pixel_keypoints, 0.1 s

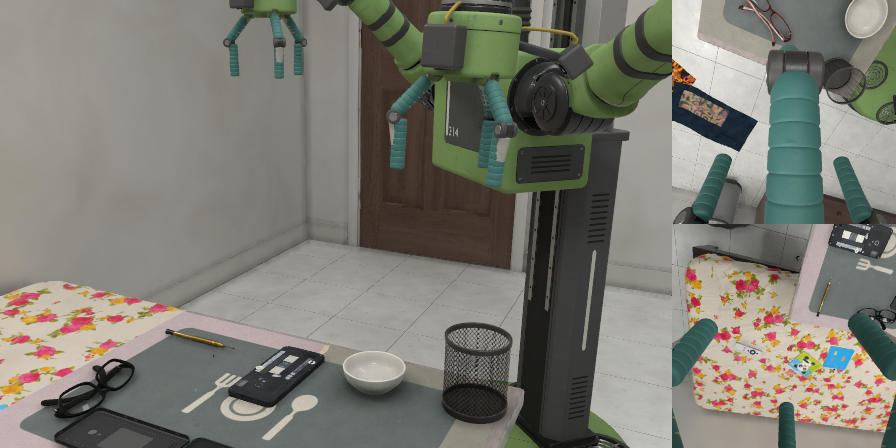R -99 -224 977, 0 96 27, 30 26 -92, 102. L 116 -48 613, -6 97 25, -37 -26 89, 102. Camera 446, 0 -96 -27

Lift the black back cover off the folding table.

R432156500427277500443283500 L664276469607451469686498467
